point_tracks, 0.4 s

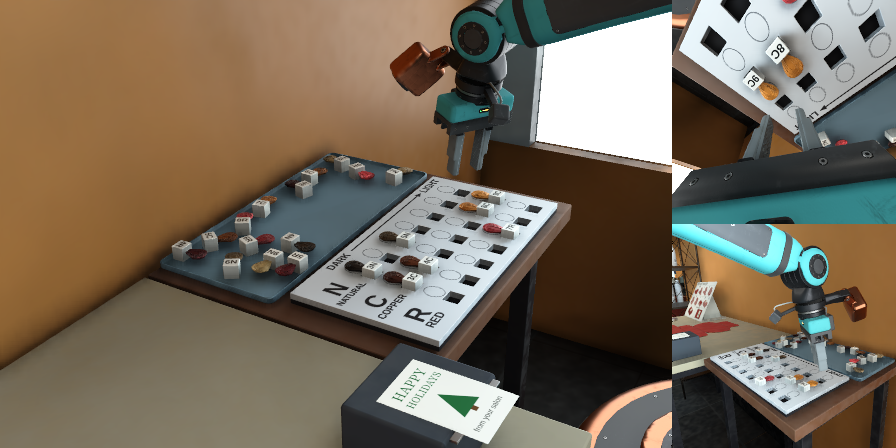R 204 -96 1296, -5 81 59, -90 22 -38, 33. Base. Camera 589, -3 -89 -46
0: (475.4, 94.0, 1.226)
1: (477.9, 159.3, 1.306)
2: (449.9, 165.8, 1.286)
base: (0.000, 0.000, 0.000)

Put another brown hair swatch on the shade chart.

0: (412.9, 82.4, 1.282)
1: (428.4, 154.2, 1.333)
2: (397.7, 150.0, 1.352)
